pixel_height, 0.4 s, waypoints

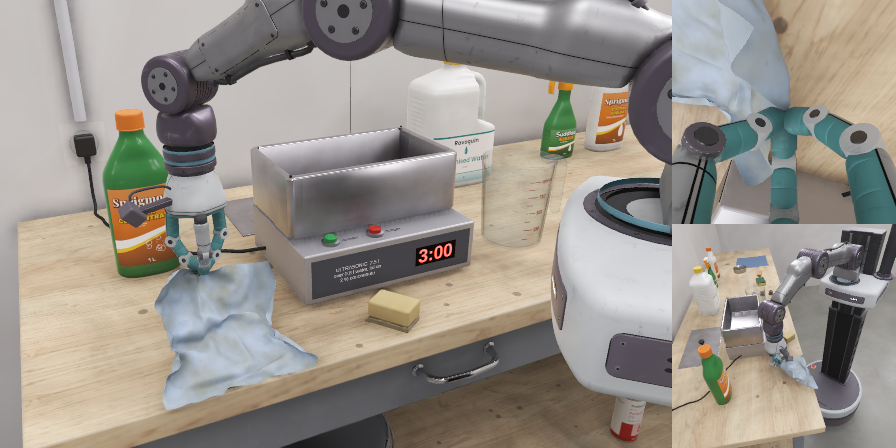R -169 360 700, 2 100 -1, -35 1 94, 0, tips 0 -6 121, 5 3 120, -3 2 120. Camera 461, 0 40 92, 100 1 0

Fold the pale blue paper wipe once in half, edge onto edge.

R202264100500500500508t500512493i484491488m515492489
